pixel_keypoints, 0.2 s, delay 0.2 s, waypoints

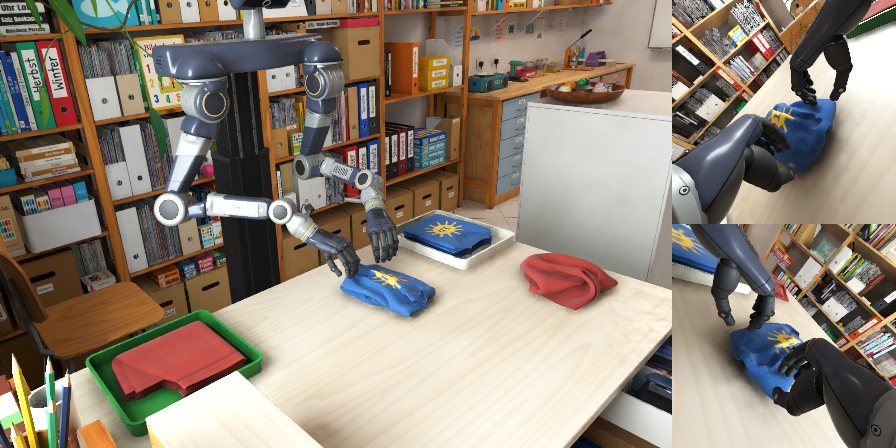R 24 130 1409, 28 91 29, 91 -15 -39, 23, tips 15 30 123, 21 68 125, 4 70 125, -12 70 122, -27 73 109. L 121 94 1487, 8 99 15, -14 -13 98, 24, tips 15 -30 123, 21 -67 125, 4 -70 125, -13 -70 122, -28 -73 110. Base. Camera 717, -5 -92 -38

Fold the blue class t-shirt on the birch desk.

R497520504500580506517578504t500493501i500502500m500500500r500500500l499500500 L537496504539554506543559500t500506501i500497500m500501500r500500500l500499500 B501500500
